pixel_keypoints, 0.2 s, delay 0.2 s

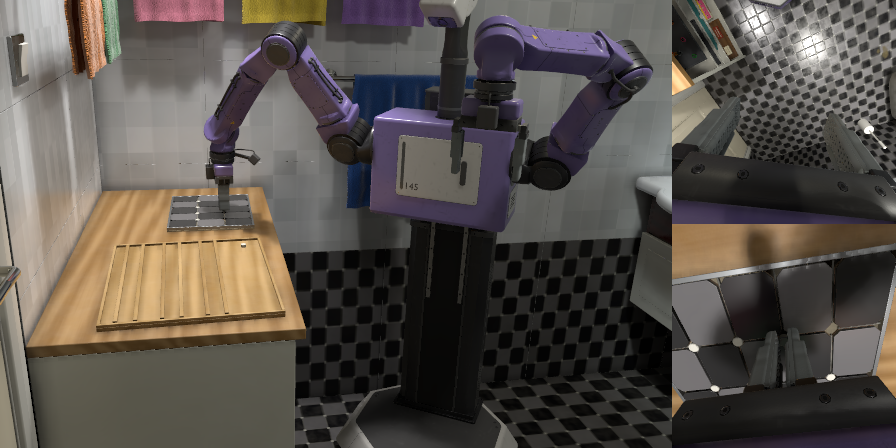R -312 -53 1850, -2 94 33, 22 32 -92, 11. L 260 -95 1153, -3 95 33, 92 15 -36, 94. Base. Camera 597, 3 -94 -33

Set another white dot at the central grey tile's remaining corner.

R387411501388473499388476503 L655314500 B500500500
